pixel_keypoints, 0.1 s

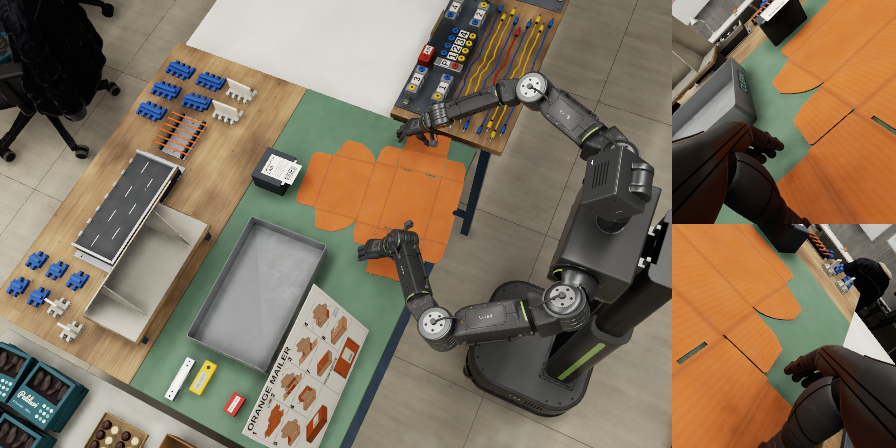R 263 -277 2112, 19 38 91, -94 -21 28, 81, tips 13 -10 103, 18 89 104, 3 90 105, -11 90 102, -24 88 86. L 132 95 1947, 17 44 88, 94 21 -28, 81, tips 13 10 103, 18 -89 104, 3 -90 105, -11 -90 102, -24 -88 86. Base. Camera 1853, -8 -42 -91

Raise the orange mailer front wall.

R574349500591380501562373500 L537522502557551502526541502i500500500m500500500
